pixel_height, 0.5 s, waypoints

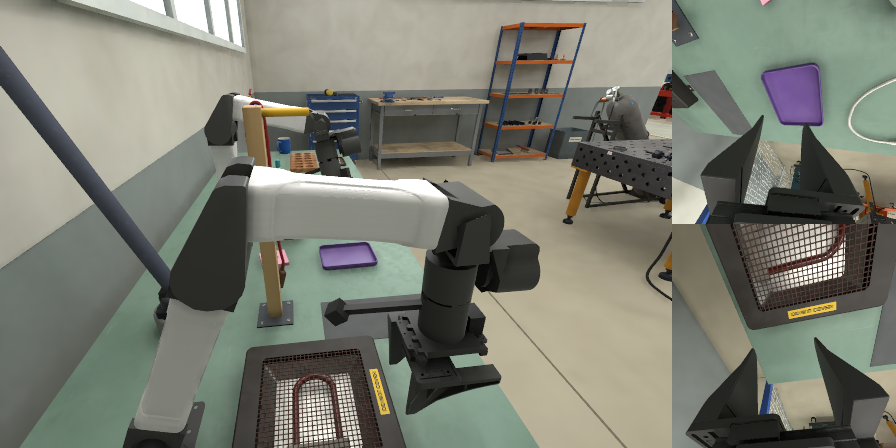R 88 386 293, 1 100 -3, -12 3 99, 75. L -29 377 823, 24 92 -30, 32 22 92, 51. Camera 513, 0 44 90, 100 1 0

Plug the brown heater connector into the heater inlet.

L312217149474544467490
